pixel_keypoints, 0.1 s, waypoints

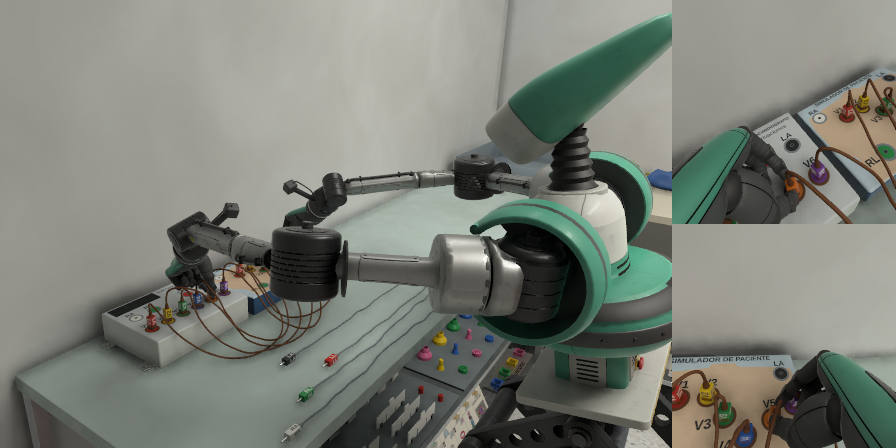R -128 64 1396, -35 92 16, -41 -31 86, 1, tips 15 35 124, 17 57 125, 6 44 70, -10 41 62, -21 40 56. L -271 139 1173, 28 80 54, 71 20 -67, 3, tips 14 -34 124, 16 -60 125, 6 -43 70, -10 -40 62, -21 -40 56. Base. Camera 1419, 2 -94 -34

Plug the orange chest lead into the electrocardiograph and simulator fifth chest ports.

R465472501451542497446534505t500492500i498510500m500500503r500500503l501499504 L348531500376600497368593503t501507501i499494501m500500503r500500503l500500502 B500499500
